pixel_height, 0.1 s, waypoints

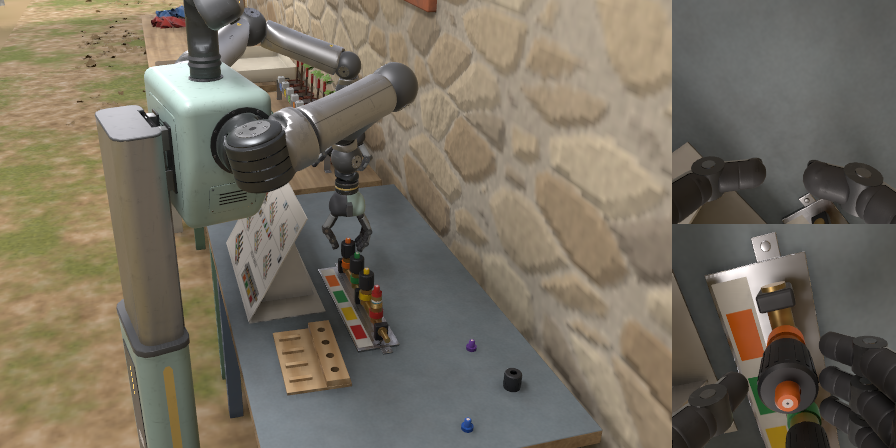R 27 891 1652, 1 100 -2, 99 -1 12, 43, tips 0 -31 145, 23 30 147, 0 30 147, -23 29 147. L 37 808 1943, 1 100 0, 91 -1 -41, 20, tips 0 20 129, 23 -102 129, 0 -18 130, -23 -102 129. Base. Camera 1006, 0 45 89, 100 0 0

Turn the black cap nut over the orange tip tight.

R346242116500500500483t500510500i500490500m500489500r500490500 L349169198500500500500t500500499i500500500m500501500r500500500 B499500500
